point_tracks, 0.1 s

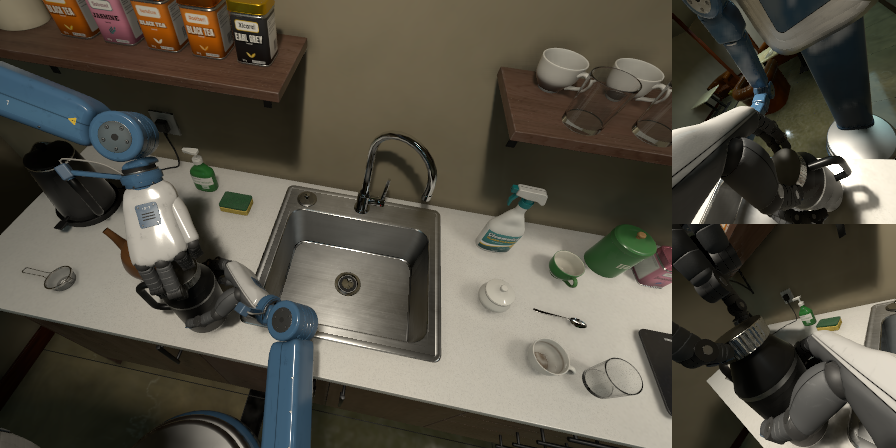R -336 175 786, -91 34 24, -15 -80 58, 105, tips 22 4 177, 30 129 178, 6 131 178, -17 131 173, -40 128 155. L -335 98 669, -5 59 81, -37 -76 53, 66, tips 22 -19 177, 33 -104 178, 9 -109 178, -15 -61 79, -31 -59 72. Camera 1775, 6 -59 -81
0: (236.9, 280.8, 0.756)
1: (192.5, 321.0, 0.749)
2: (197.8, 272.6, 0.822)
3: (0.022, 0.004, 0.177)
4: (0.030, 0.129, 0.178)
5: (0.006, 0.131, 0.178)
6: (-0.017, 0.131, 0.173)
7: (-0.040, 0.128, 0.155)
10: (147.4, 238.4, 0.573)
11: (169.6, 253.7, 0.692)
12: (173.8, 289.0, 0.646)
13: (0.022, -0.019, 0.177)
14: (0.033, -0.104, 0.178)
15: (0.009, -0.109, 0.178)
16: (-0.015, -0.061, 0.079)
17: (-0.031, -0.059, 0.072)

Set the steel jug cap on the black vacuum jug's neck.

0: (237.1, 280.8, 0.757)
1: (193.1, 318.0, 0.754)
2: (197.7, 275.4, 0.818)
3: (0.022, 0.041, 0.175)
4: (0.029, 0.110, 0.178)
5: (0.006, 0.120, 0.178)
6: (-0.018, 0.125, 0.173)
7: (-0.040, 0.129, 0.154)
10: (148.0, 239.5, 0.574)
11: (170.1, 257.4, 0.690)
12: (173.6, 286.7, 0.651)
13: (0.024, -0.058, 0.169)
14: (0.031, -0.088, 0.175)
15: (0.008, -0.089, 0.172)
16: (-0.015, -0.062, 0.079)
